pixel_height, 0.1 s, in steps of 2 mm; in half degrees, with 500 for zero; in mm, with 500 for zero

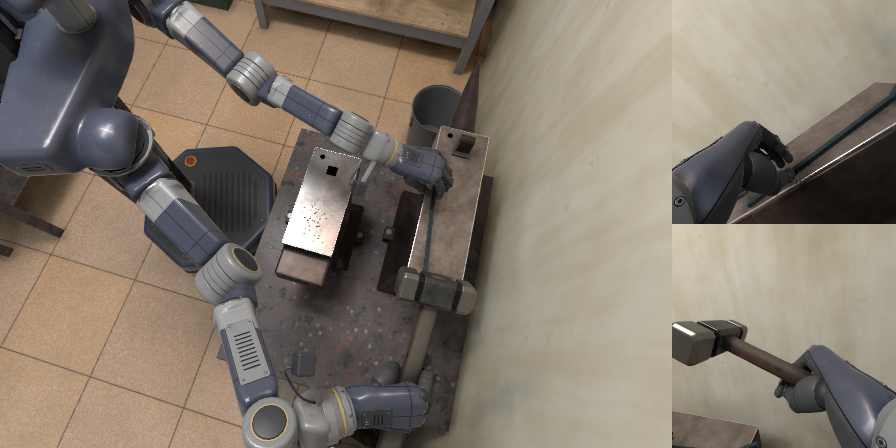R 128 600 3, 54 59 60, 84 -39 -37, 0, tips 10 54 118, 19 40 118, 6 42 78, -10 36 69, -23 36 63. L 216 791 345, 45 89 -13, -85 46 24, 6, tips 15 -36 124, 21 -57 126, 4 -57 125, -13 -58 122, -28 -60 110. Camera 1646, 0 95 32, 100 0 0

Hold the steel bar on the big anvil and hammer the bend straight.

R421354525503500500501t509523486i502489493m500500494r501501493l502502495 L431193423500498499501t500500500i500500500m500500500r500500500l500500500
